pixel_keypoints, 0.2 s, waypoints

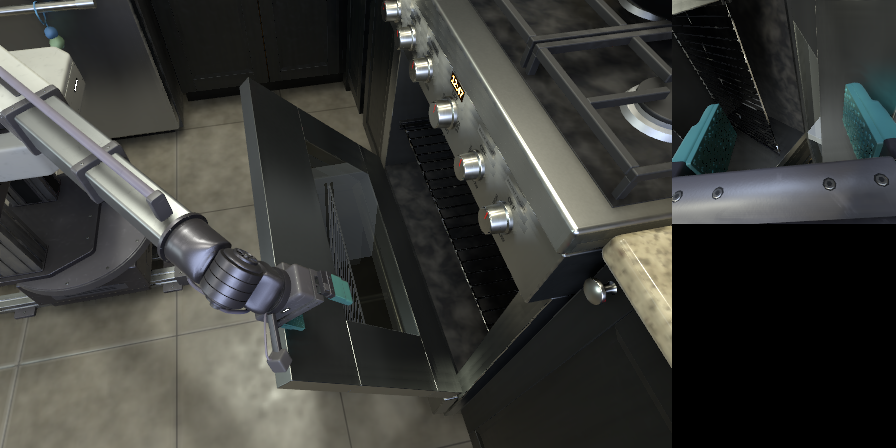R -27 134 737, 62 33 71, -76 49 43, 93. Base. Camera 1304, 0 -57 -82

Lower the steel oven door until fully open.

R431604526509606523457649524 B500500500
